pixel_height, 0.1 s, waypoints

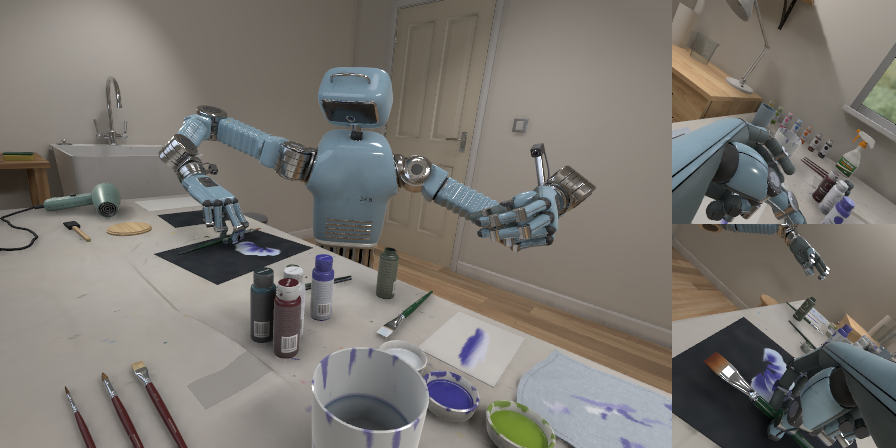R -244 274 789, 0 100 0, 82 0 -57, 7, tips 16 75 127, 26 99 127, 7 98 127, -9 64 60, -21 62 53. L 253 133 546, -92 34 19, 20 0 98, 51, tips 16 -55 128, 26 -123 128, 7 -123 127, -9 -63 71, -20 -61 62. Camera 293, 2 27 96, 100 -7 0

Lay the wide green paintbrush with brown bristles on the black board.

R226236018500500500493t501503499i500498500m500498500r500500500l501500500 L482220160500499500500t500500500i500500500m500500500r500500500l500500500
